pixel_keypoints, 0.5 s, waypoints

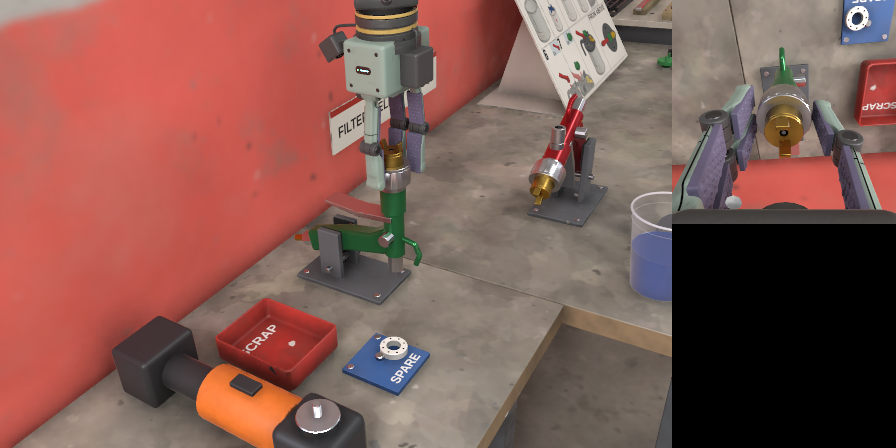R 63 -68 750, 7 86 50, -64 43 -64, 48. Camera 498, -8 -86 -50

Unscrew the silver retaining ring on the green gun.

R549255501578409467530410536
